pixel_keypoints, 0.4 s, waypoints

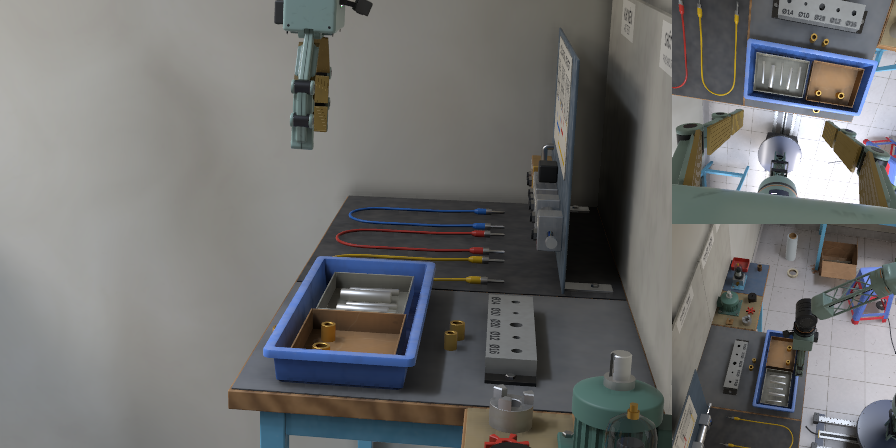R -41 -143 1771, -5 97 25, -13 25 -96, 149. Camera 609, 1 -97 -25

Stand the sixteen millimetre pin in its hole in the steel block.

R515334505502430492490453522
